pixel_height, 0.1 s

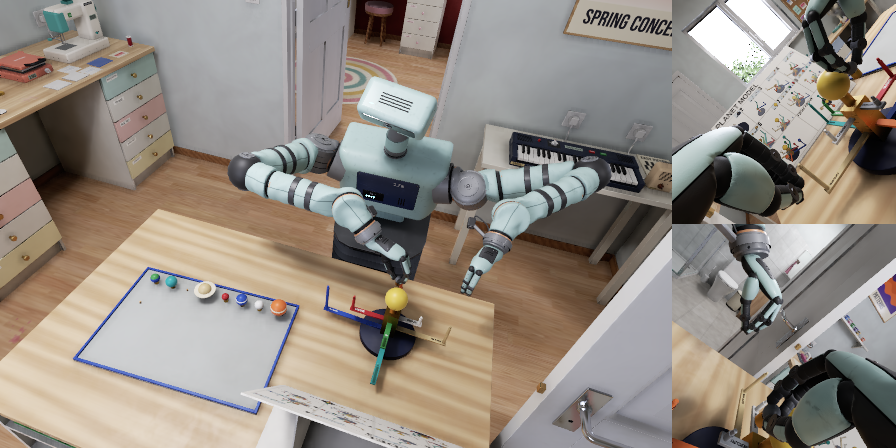R 192 720 625, 26 94 -21, 74 -33 -58, 7, tips 13 30 104, 21 50 105, 5 50 105. L 358 737 608, -19 94 -28, 52 34 78, 0, tips 13 -35 104, 20 -42 105, 5 -41 105. Base. Camera 888, 4 67 74, 100 -7 0

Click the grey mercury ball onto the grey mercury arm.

R398282147499499499493t502511496i498493498m500496498 L466289151500500500501t500497499i499502499m500502499 B500500500
